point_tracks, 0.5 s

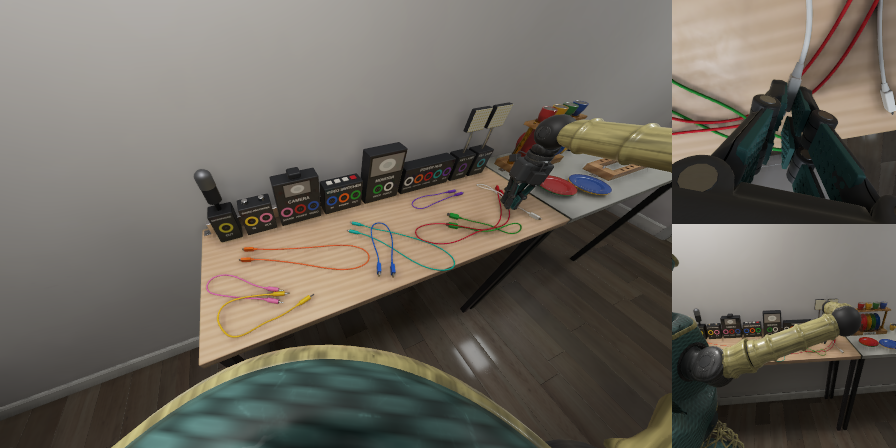R 593 -78 763, -1 75 66, 99 12 -11, 8. Base. Head 5 46. Camera 1410, 0 -70 -72
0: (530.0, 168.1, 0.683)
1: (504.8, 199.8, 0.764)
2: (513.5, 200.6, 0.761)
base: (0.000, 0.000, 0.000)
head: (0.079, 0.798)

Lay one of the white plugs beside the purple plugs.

0: (494.1, 167.2, 0.722)
1: (473.4, 196.5, 0.807)
2: (479.2, 198.7, 0.798)
